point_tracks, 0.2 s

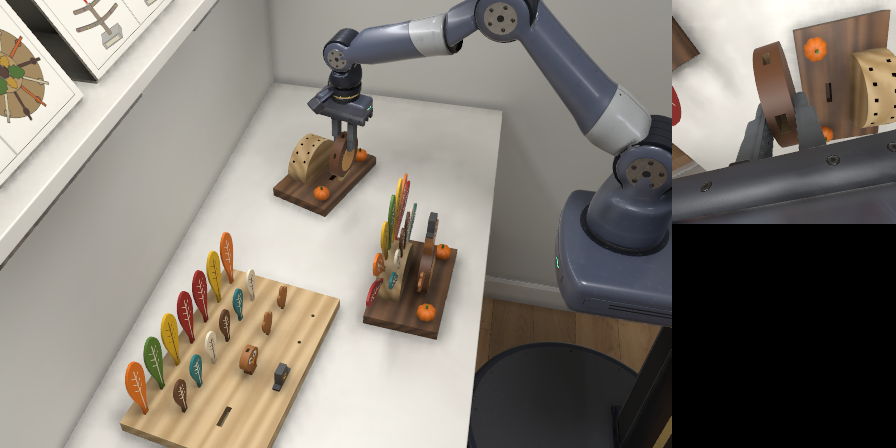R 18 -177 1518, 0 73 68, -89 -31 34, 22. Base. Camera 1096, 0 -74 -68
0: (343.6, 94.8, 1.436)
1: (351.9, 144.5, 1.511)
2: (334.8, 139.4, 1.525)
base: (0.000, 0.000, 0.000)

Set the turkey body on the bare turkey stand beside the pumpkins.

0: (339.4, 93.9, 1.484)
1: (343.3, 140.9, 1.562)
2: (335.6, 138.4, 1.569)
